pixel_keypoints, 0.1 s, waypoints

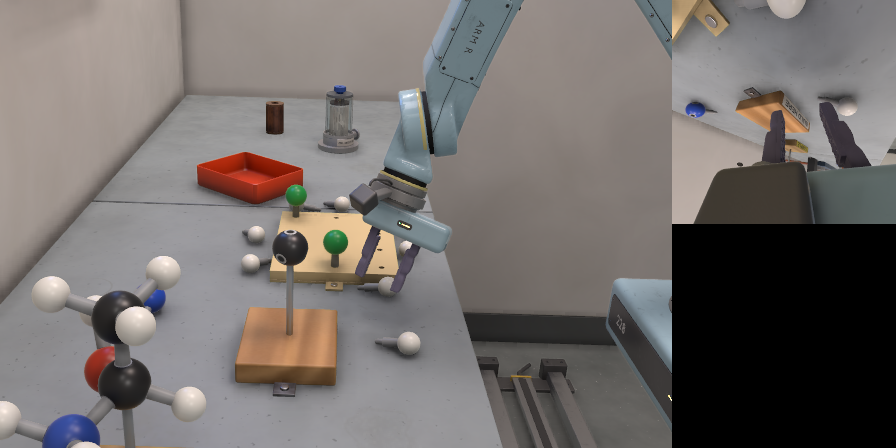R 39 55 947, -37 92 12, 90 39 -21, 36. Base. Camera 475, 3 -93 -37

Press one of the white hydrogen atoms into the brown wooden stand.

R568428502513547511552575502 B500500500
